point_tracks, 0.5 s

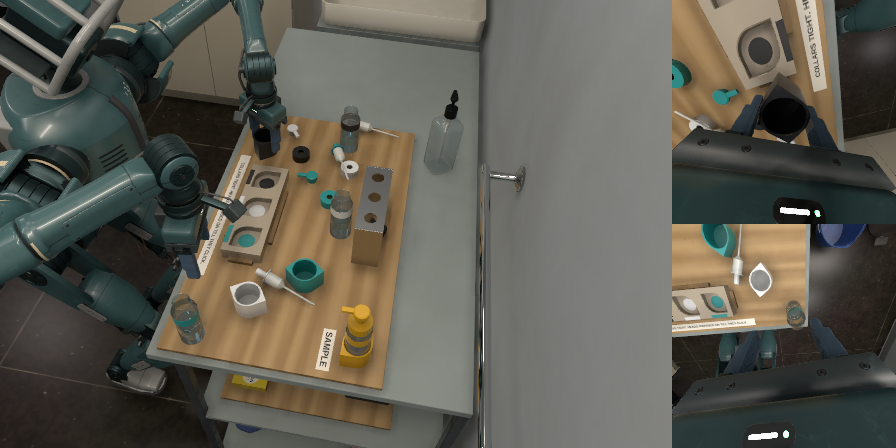R -231 48 909, -2 64 77, -3 77 -64, 70. L -170 -204 1322, -3 62 78, -75 -53 40, 57. Base. Camera 1004, 3 -63 -78
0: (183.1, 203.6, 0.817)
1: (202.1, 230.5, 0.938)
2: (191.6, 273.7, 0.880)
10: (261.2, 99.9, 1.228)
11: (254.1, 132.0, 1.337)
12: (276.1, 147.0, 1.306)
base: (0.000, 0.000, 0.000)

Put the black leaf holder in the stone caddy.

0: (182.8, 203.8, 0.817)
1: (201.9, 230.6, 0.938)
2: (191.4, 273.8, 0.880)
10: (259.9, 124.1, 1.198)
11: (261.5, 153.1, 1.312)
12: (266.4, 172.9, 1.271)
